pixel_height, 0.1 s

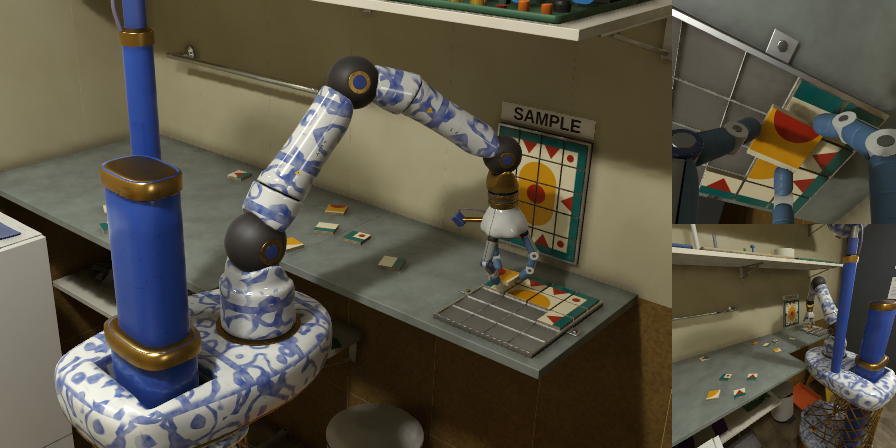R 347 781 1589, 10 99 -1, 72 -7 69, 51, tips 0 -31 146, 31 18 146, -30 17 146. Base. Camera 838, 0 39 92, 100 -1 0

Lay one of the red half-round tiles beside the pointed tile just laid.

R523283056500494498485t500504499i488496497m511496497 B500500500
